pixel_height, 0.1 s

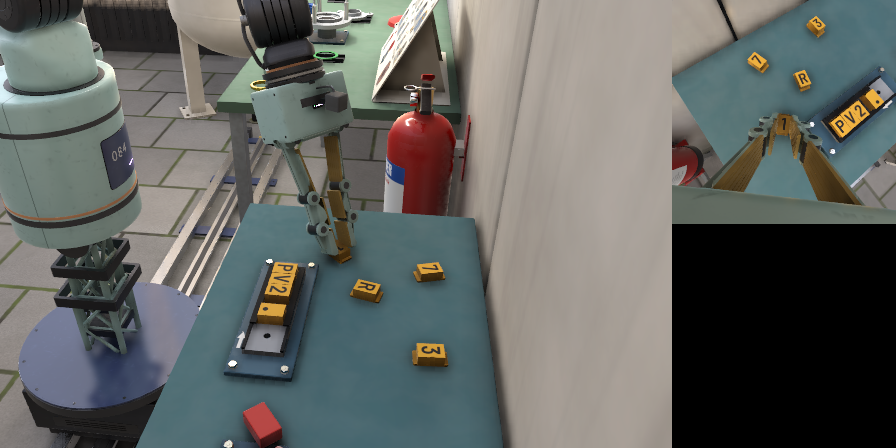R 0 526 762, 24 92 -30, -78 0 -63, 22. Base. Camera 562, 0 55 83, 100 0 0

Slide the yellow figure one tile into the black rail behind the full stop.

R335224058500499499489 B500500500
